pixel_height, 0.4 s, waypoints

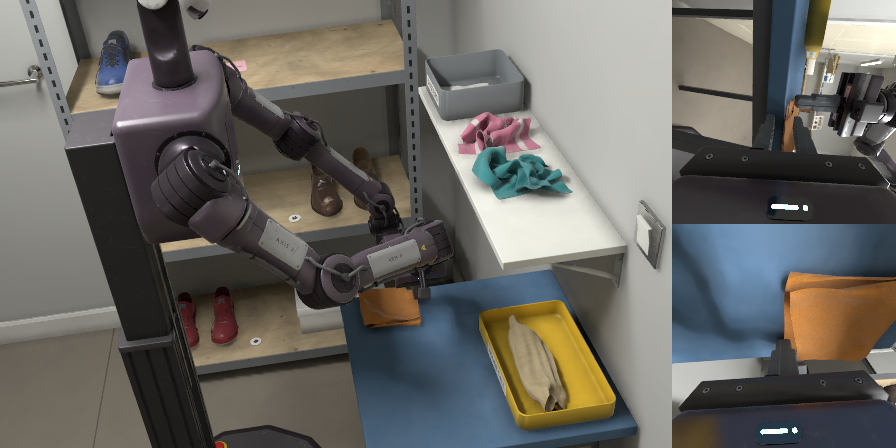R 81 1185 1405, -4 94 33, -99 0 -12, 0. L 52 1204 1459, 17 21 -96, 4 -98 -20, 26. Base. Camera 1207, -5 57 82, 100 9 0

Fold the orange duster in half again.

R417292021500500500501 L402285002500500500497 B500500500
